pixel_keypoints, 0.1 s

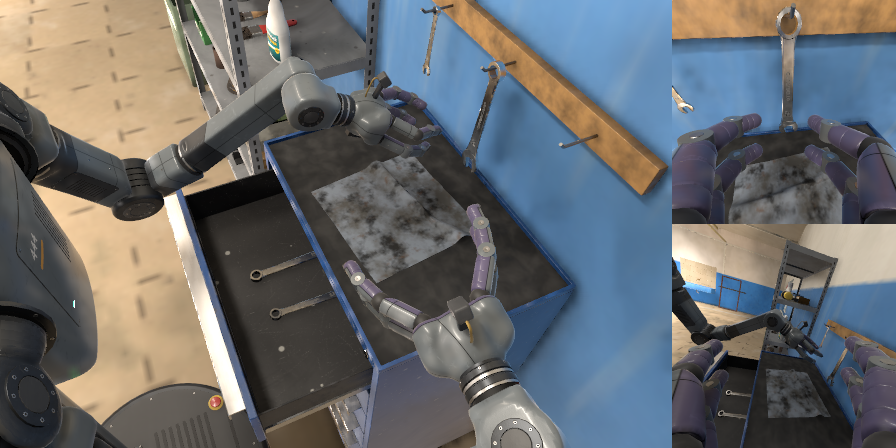R 108 38 678, -30 -70 64, 91 -42 -3, 151, tips 22 -87 176, 22 87 176, -22 87 176, -22 -87 176. L 176 -204 1058, 87 5 50, 28 77 -57, 57, tips 22 39 176, 22 -38 176, -22 -38 176, -22 38 176. Camera 1091, 0 -62 -79

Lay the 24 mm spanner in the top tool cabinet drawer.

R622655499521582499640502499 L548344500602379502585339506t500500500i500500500m500500500r500501500
